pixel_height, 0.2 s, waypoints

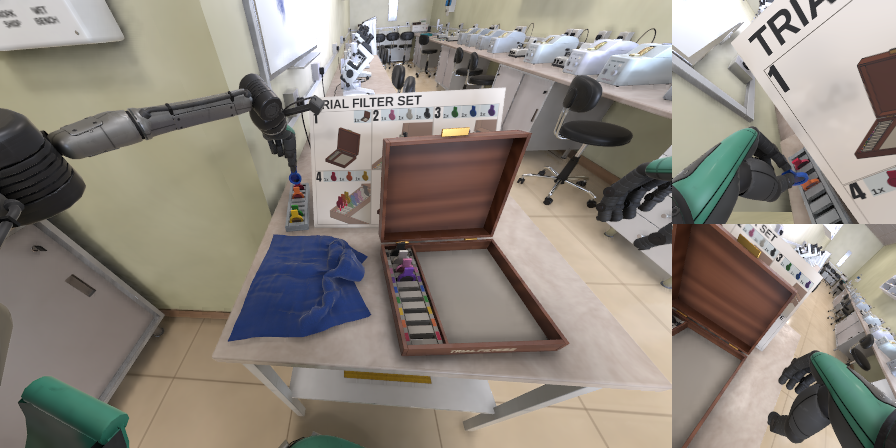R 404 245 235, 0 100 1, 4 -1 100, 40, tips 15 19 124, 21 74 125, 4 74 125, -12 75 122, -28 77 109. L -137 293 569, 1 100 0, 8 0 -100, 0, tips 15 -39 124, 17 -56 126, 6 -44 70, -10 -41 62, -22 -40 56. Base. Head 17 31. Camera 425, -4 67 74, 100 6 0

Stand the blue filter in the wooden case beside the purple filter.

R626226180500500500501t500500500i500500500m500500500r500500500l500500500 L302182134500499500500t500495498i500505498m500500501r500501501l500500500 B500500500 E500500
